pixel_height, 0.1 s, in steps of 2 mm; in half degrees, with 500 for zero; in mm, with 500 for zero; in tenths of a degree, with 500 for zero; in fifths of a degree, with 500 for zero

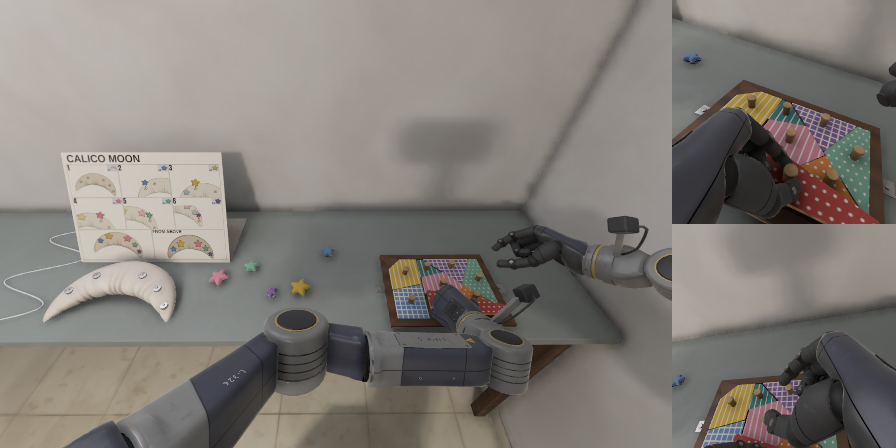R 344 429 389, -76 63 17, 22 0 98, 16, tips 15 25 124, 15 69 125, 7 43 74, -10 41 66, -21 39 59. L 288 550 356, 53 72 45, 64 0 -77, 4, tips 15 -32 124, 16 -58 126, 6 -44 72, -10 -41 64, -21 -39 57. Base. Head 0 41. Camera 1360, 0 66 75, 100 0 0

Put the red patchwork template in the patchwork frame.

R500254465500500500499t500500500i500499500m500500500r500500500l499500500 L461300405500500500497t500498500i500502499m500500500r500500500l501500501 B500500500 E500500
